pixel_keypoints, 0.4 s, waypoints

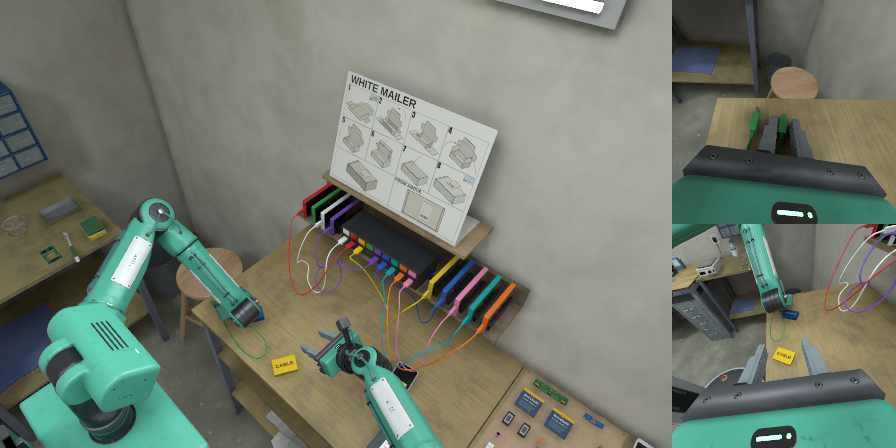R -54 298 1174, -64 -7 77, 68 -51 52, 51. L -365 249 1542, -47 -5 88, 81 -41 42, 19. Base. Camera 1256, -1 -72 -69

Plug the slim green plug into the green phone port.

R509694500 L400620499392608497388612502
